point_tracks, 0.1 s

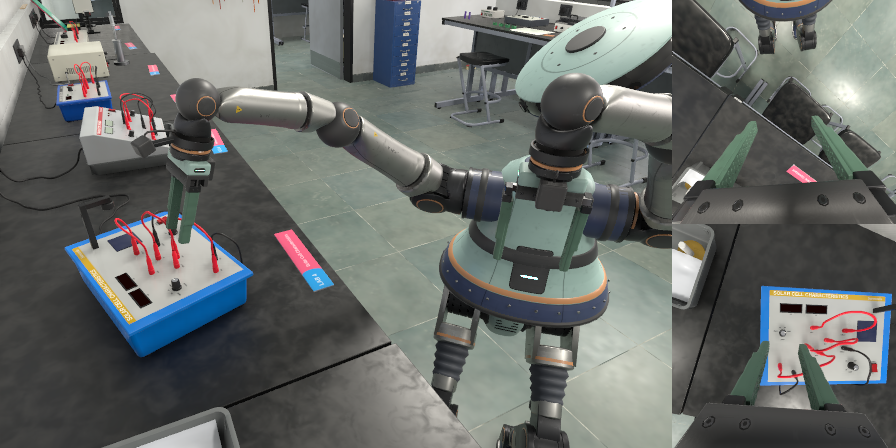R -276 9 815, -26 89 38, -63 -46 63, 42. L 286 47 682, 1 85 52, 95 16 -28, 80. Camera 647, -1 -85 -52
0: (187.2, 164.1, 0.770)
1: (184.7, 236.6, 0.795)
2: (170.1, 220.1, 0.835)
10: (549.3, 181.4, 0.620)
11: (567.1, 261.4, 0.669)
12: (494.6, 249.0, 0.696)

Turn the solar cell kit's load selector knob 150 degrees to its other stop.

0: (190.3, 152.7, 0.764)
1: (186.8, 226.1, 0.788)
2: (171.9, 209.9, 0.828)
10: (549.1, 181.5, 0.620)
11: (566.9, 261.5, 0.668)
12: (494.4, 249.1, 0.696)
